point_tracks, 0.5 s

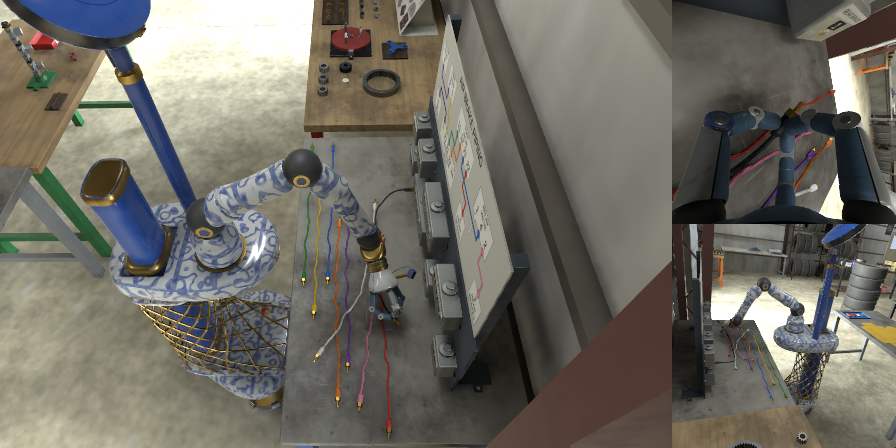R 171 277 1326, 30 95 3, -71 24 -66, 7, tips 0 -13 133, 7 4 127, -10 10 133. Base. Camera 1305, -3 -59 -81
0: (381.1, 278.2, 1.322)
1: (395.9, 315.1, 1.335)
2: (390.1, 318.6, 1.317)
3: (0.000, -0.013, 0.133)
4: (0.007, 0.004, 0.127)
5: (-0.010, 0.010, 0.133)
base: (0.000, 0.000, 0.000)

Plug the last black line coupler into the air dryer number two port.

0: (368.1, 253.9, 1.295)
1: (390.7, 286.3, 1.319)
2: (388.2, 289.9, 1.303)
3: (0.000, -0.005, 0.129)
4: (0.007, 0.004, 0.128)
5: (-0.003, 0.001, 0.127)
